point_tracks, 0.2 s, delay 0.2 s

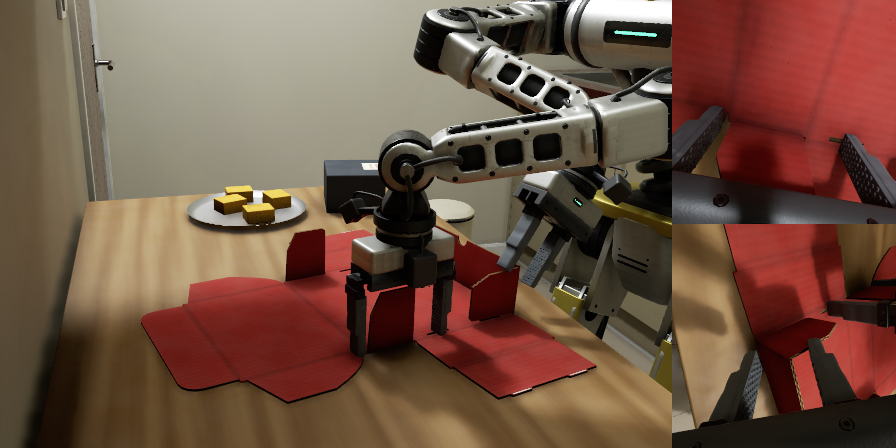R 235 57 896, -52 86 0, -71 -43 -56, 43. L 75 129 832, -1 95 32, 88 -15 45, 103. Base. Camera 405, 1 -95 -32
0: (567.8, 187.3, 0.896)
1: (532.7, 277.4, 0.914)
2: (505.0, 258.0, 0.879)
10: (402.8, 237.0, 0.793)
11: (441.0, 321.5, 0.860)
12: (353.3, 344.1, 0.804)
base: (0.000, 0.000, 0.000)

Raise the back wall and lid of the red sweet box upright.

0: (560.7, 186.7, 0.890)
1: (521.4, 274.3, 0.903)
2: (502.5, 261.7, 0.880)
10: (405.7, 210.1, 0.783)
11: (436.5, 299.6, 0.844)
12: (364.2, 316.8, 0.799)
